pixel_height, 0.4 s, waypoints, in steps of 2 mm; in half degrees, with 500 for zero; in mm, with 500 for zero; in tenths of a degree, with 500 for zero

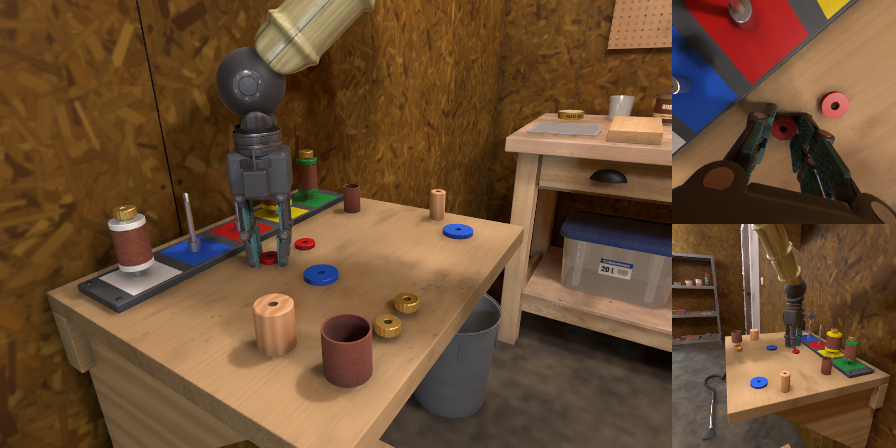R -110 265 576, 0 100 0, 100 0 -1, 30. Base. Camera 1165, -2 37 93, 100 4 0

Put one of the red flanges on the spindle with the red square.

R245175498500472500492 B500500500
